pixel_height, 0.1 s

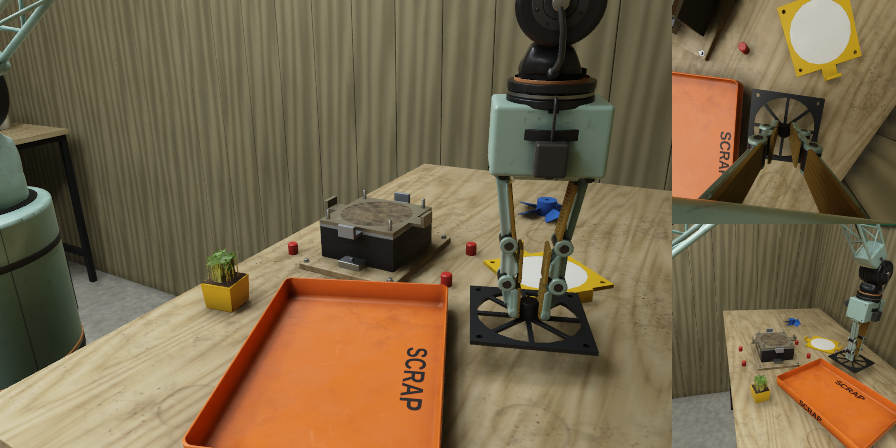R 222 342 631, -2 100 2, 98 2 -21, 22. Base. Camera 408, -2 35 94, 100 5 0

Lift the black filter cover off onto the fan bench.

R530314041498500498478 B500500500
